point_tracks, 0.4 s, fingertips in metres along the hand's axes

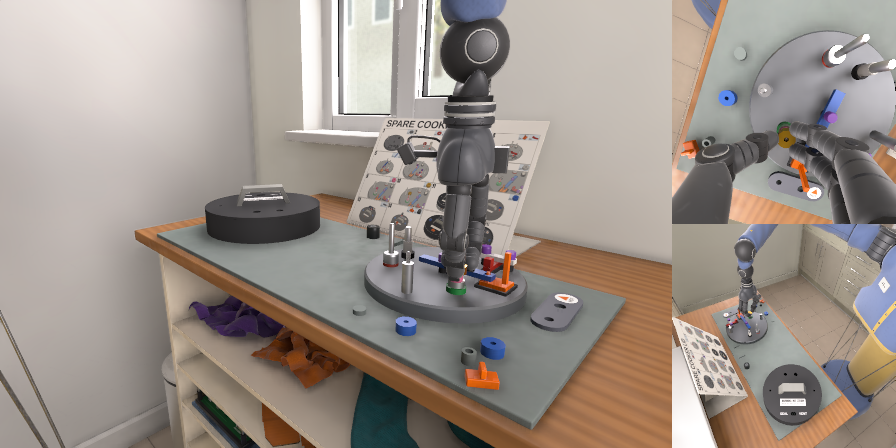R 165 48 561, 2 95 31, 41 -29 86, 12, tips 0 -18 177, 15 17 178, -15 17 178. Base. Camera 278, -1 -96 -27
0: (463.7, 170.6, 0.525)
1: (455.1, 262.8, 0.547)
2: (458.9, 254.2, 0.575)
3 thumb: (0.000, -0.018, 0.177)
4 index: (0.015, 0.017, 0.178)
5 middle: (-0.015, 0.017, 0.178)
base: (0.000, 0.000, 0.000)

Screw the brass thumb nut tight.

0: (460.4, 170.6, 0.528)
1: (449.8, 259.6, 0.559)
2: (462.1, 257.2, 0.566)
3 thumb: (0.000, -0.008, 0.173)
4 index: (0.015, 0.010, 0.176)
5 middle: (-0.015, 0.010, 0.176)
